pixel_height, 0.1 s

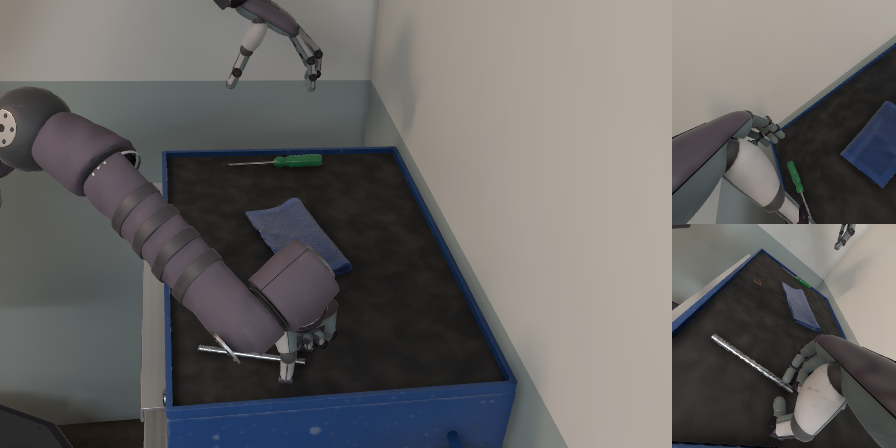R -7 758 826, 0 100 1, 11 -1 99, 9, tips 16 24 122, 16 60 123, 7 35 80, -9 33 70, -22 32 62. L -68 559 1304, 0 100 0, -98 0 -18, 114, tips 15 24 137, 21 -109 141, 4 -109 141, -13 -110 136, -28 -111 118. Camera 763, 4 54 84, 100 -7 0

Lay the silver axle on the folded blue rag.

R284360015500500500501t500500500i500500499m500500501r500500500l500500500 L270081204500500500500
